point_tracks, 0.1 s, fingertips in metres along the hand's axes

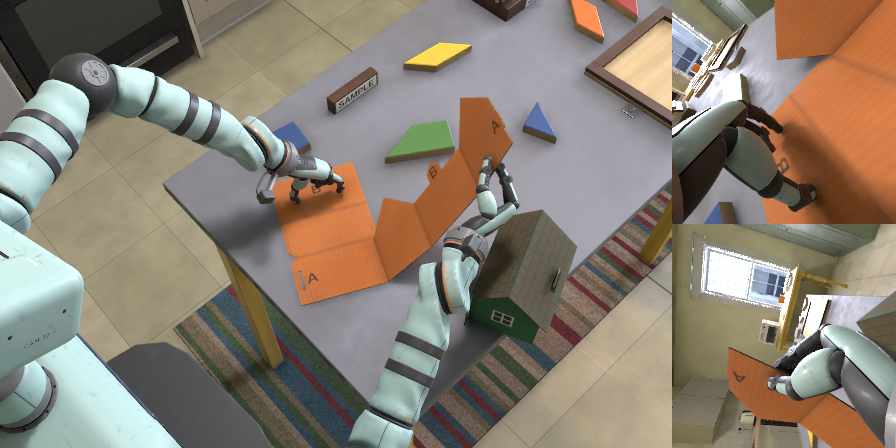R 231 -89 1055, -10 -99 11, 92 -5 39, 0, tips 13 33 104, 19 42 106, 3 44 105. L -33 -55 1343, 7 53 84, -96 26 -8, 47, tips 12 1 102, 12 -80 103, 5 -37 62. Base. Camera 1115, -7 -53 -85
0: (501.2, 243.2, 1.042)
1: (485.7, 162.6, 1.051)
2: (497.0, 162.4, 1.059)
3 thumb: (0.013, 0.033, 0.104)
4 index: (0.019, 0.042, 0.106)
5 middle: (0.003, 0.044, 0.105)
10: (311.2, 154.9, 1.242)
11: (300.1, 198.5, 1.340)
12: (334.7, 189.5, 1.346)
13 thumb: (0.012, 0.001, 0.102)
14 index: (0.012, -0.080, 0.103)
15 middle: (0.005, -0.037, 0.062)
base: (0.000, 0.000, 0.000)

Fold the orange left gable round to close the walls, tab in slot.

0: (501.6, 243.1, 1.042)
1: (486.0, 162.5, 1.051)
2: (497.5, 162.3, 1.059)
3 thumb: (0.014, 0.046, 0.099)
4 index: (0.017, 0.033, 0.102)
5 middle: (0.003, 0.041, 0.103)
10: (310.6, 156.3, 1.245)
11: (300.2, 199.7, 1.344)
12: (334.2, 190.7, 1.349)
13 thumb: (0.010, 0.001, 0.102)
